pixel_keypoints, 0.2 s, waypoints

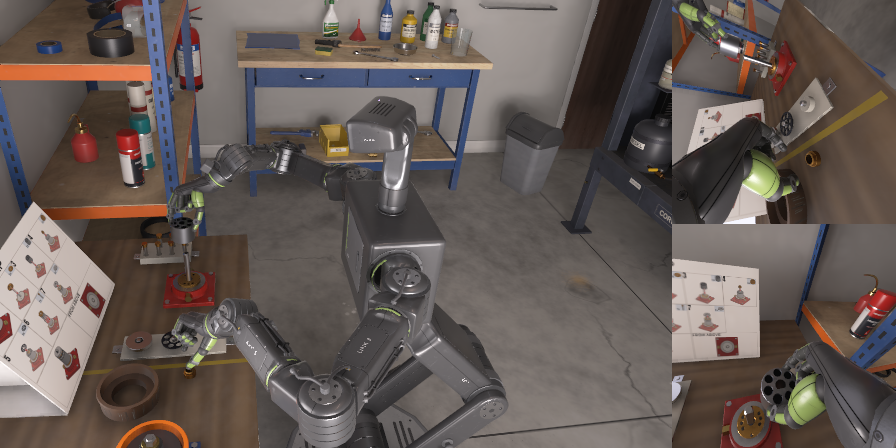R -399 -3 1448, -24 96 13, -92 -27 28, 36, tips 15 12 124, 15 80 126, 6 45 63, -10 43 56, -22 42 51. L -327 288 1231, -52 81 26, 41 51 -75, 24, tips 15 -20 124, 15 -74 126, 7 -43 74, -10 -40 66, -21 -39 59. Base. Camera 992, 6 -84 -54

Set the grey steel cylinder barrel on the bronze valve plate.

R368432498365502499352496496t504530494i503469493m500500500r500500500l500500500 L377631500354701502350684498t500500500i500500500m500500500r500500500l500500500
